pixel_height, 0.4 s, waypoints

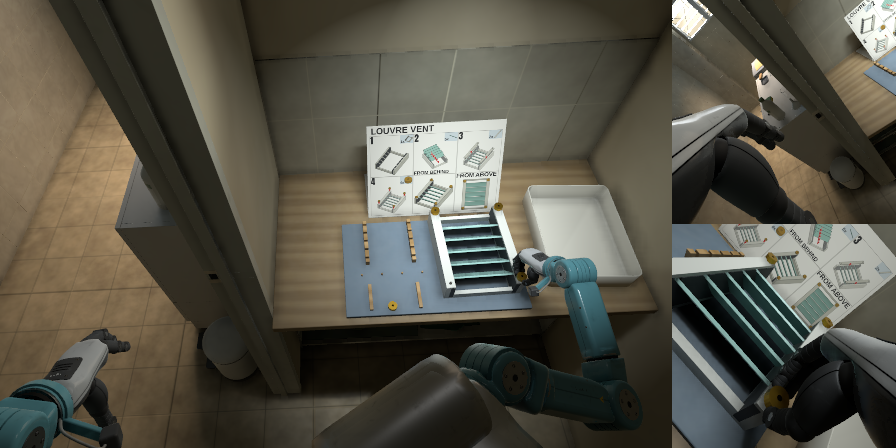R 468 1123 594, 0 100 -1, -22 1 98, 20, tips 14 30 123, 21 65 124, 4 65 124. L -333 638 176, 0 100 0, 18 0 -98, 96, tips 15 12 123, 21 -106 124, 4 -106 125. Base. Camera 1216, -3 82 57, 100 4 0

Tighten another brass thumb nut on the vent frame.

R521275094500603500485t502510497i500494499m500497500 L115385578 B500500500
